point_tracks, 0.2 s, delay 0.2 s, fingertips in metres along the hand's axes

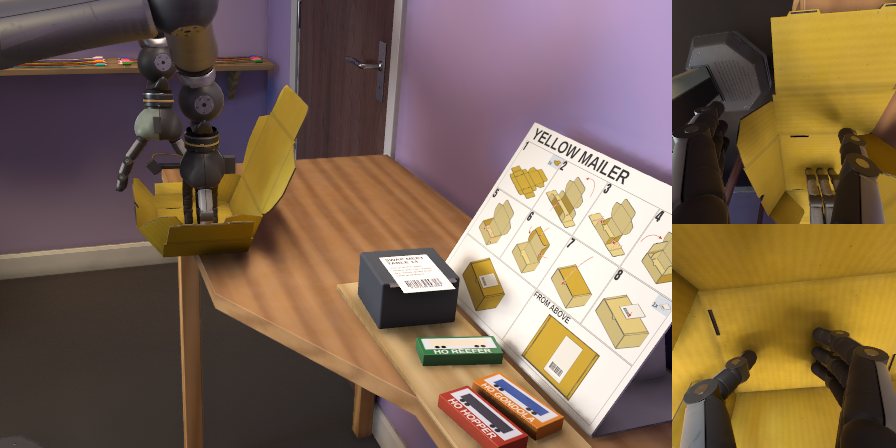R -240 4 1394, -5 92 39, -26 -39 89, 64, tips 0 -42 145, 23 40 147, 0 40 147, -23 40 147. L -351 -83 1534, -2 98 18, 99 0 14, 126, tips 0 75 145, 23 -74 147, 0 -74 147, -23 -74 147. Base. Camera 1386, 5 -92 -38
0: (201.3, 162.1, 1.347)
1: (205.0, 234.3, 1.357)
2: (200.3, 216.2, 1.431)
3 thumb: (0.000, -0.042, 0.145)
4 index: (0.023, 0.040, 0.147)
5 middle: (0.000, 0.040, 0.147)
6 ring: (-0.023, 0.040, 0.147)
10: (157.8, 120.6, 1.512)
11: (196.2, 181.3, 1.544)
12: (121.3, 181.1, 1.523)
13 thumb: (0.000, 0.075, 0.145)
14 index: (0.023, -0.074, 0.147)
15 middle: (0.000, -0.074, 0.147)
16 ring: (-0.023, -0.074, 0.147)
base: (0.000, 0.000, 0.000)

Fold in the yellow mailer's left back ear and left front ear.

0: (201.6, 167.7, 1.353)
1: (205.4, 240.6, 1.356)
2: (200.3, 221.0, 1.439)
3 thumb: (0.000, -0.043, 0.145)
4 index: (0.023, 0.042, 0.148)
5 middle: (0.000, 0.047, 0.148)
6 ring: (-0.023, 0.046, 0.148)
10: (159.2, 121.4, 1.514)
11: (197.3, 182.2, 1.545)
12: (122.5, 181.7, 1.524)
13 thumb: (0.000, 0.076, 0.144)
16 ring: (-0.023, -0.073, 0.146)
